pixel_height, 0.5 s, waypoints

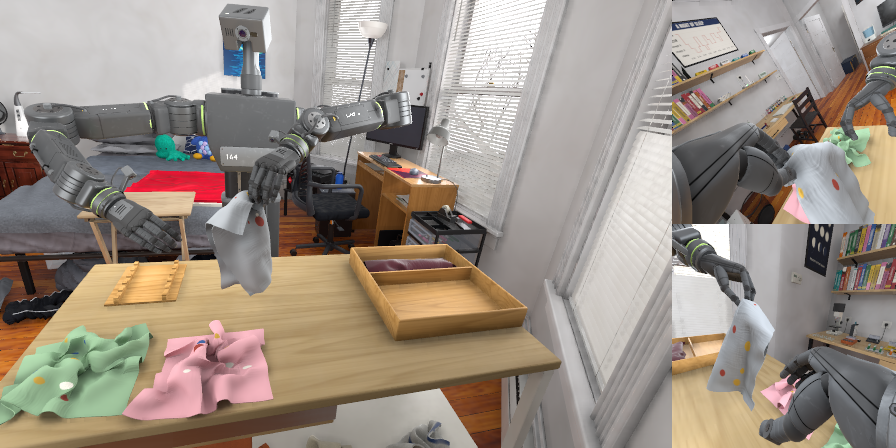R -325 316 646, 60 75 29, 65 -24 -72, 54, tips 12 6 104, 18 72 105, 3 73 105, -10 73 102, -23 74 92. L -143 215 658, -28 93 -22, 32 31 89, 0, tips 14 -36 103, 17 -49 106, 5 -46 105, -11 -41 103, -23 -42 92. Base. Camera 499, 3 37 93, 100 -8 0

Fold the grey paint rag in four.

R171230201508523484501t500500500i501499500m500500500r500500500l500500500 L263178321494467508500t504466478i499524488m500511494r500500500l500500500 B500500500
